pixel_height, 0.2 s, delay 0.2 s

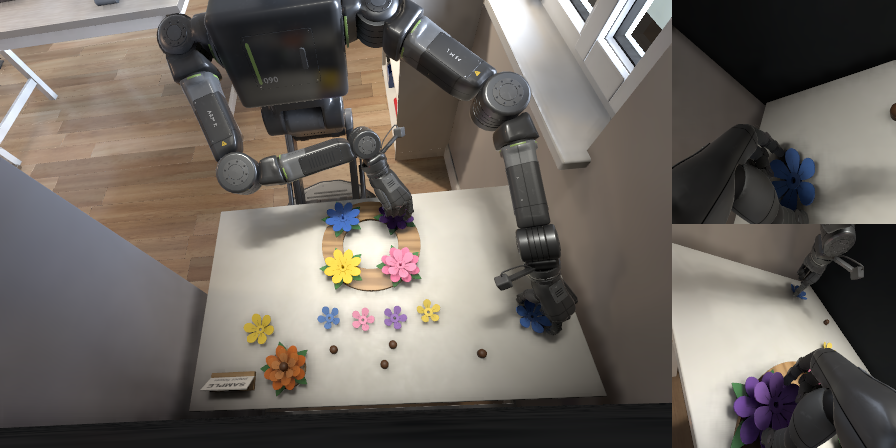R 72 804 486, 0 100 -1, 63 0 -77, 38, tips 15 10 125, 15 82 125, 7 43 68, -10 41 61, -22 40 56. L 372 845 196, 0 100 0, -54 0 84, 49, tips 15 -3 125, 15 -90 126, 6 -44 74, -9 -40 66, -22 -39 59. Base. Camera 868, -10 87 49, 99 12 0

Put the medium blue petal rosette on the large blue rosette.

R395210050500500500485t500504500i500496500m500500501r500500500l500500500 L534314019500500500501t500500500i500500500m500500500r500500500l500500500 B500500500
